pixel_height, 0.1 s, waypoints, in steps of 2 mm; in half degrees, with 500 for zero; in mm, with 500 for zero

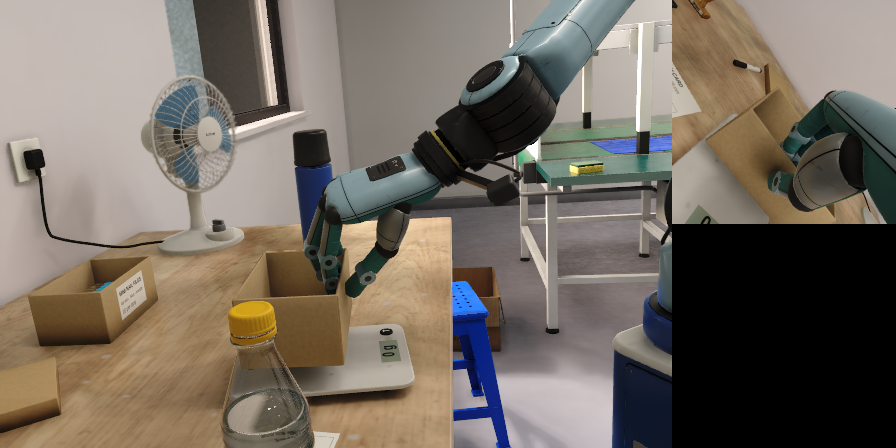R -12 228 626, -31 92 24, -95 -27 -17, 0, tips 18 47 147, 25 66 149, 5 64 148, -14 61 145, -33 62 130. Camera 1062, -2 24 97, 100 10 0

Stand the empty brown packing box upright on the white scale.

R344289413501500500500t501510497i500494498m500499500r499498500l500500500
